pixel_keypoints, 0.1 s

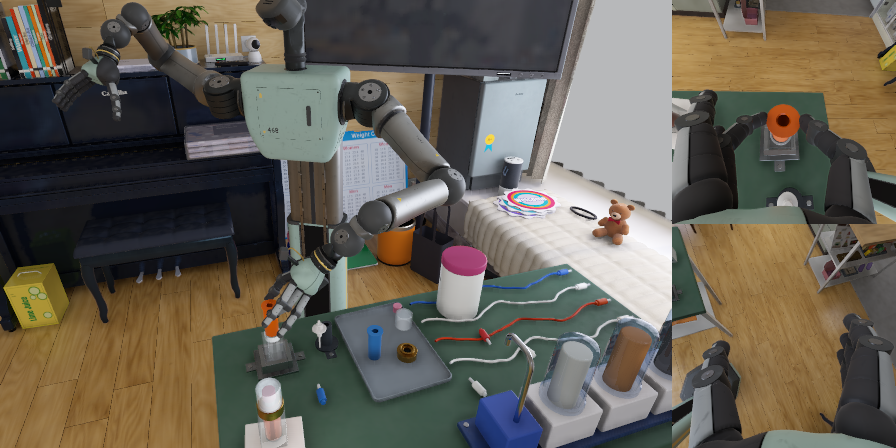R -668 -313 1187, -20 96 -21, -97 -22 -8, 126, tips 0 -75 145, 23 74 147, 0 74 147, -23 74 147. L -149 185 1015, -75 64 17, -21 -48 85, 33, tips 0 26 145, 23 -80 145, 0 -25 146, -23 -80 145. Base. Camera 838, -1 -87 -48

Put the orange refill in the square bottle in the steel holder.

R268269500 L474577508435617501437633514t500489497i500500500m500516495r500500500 B500500500
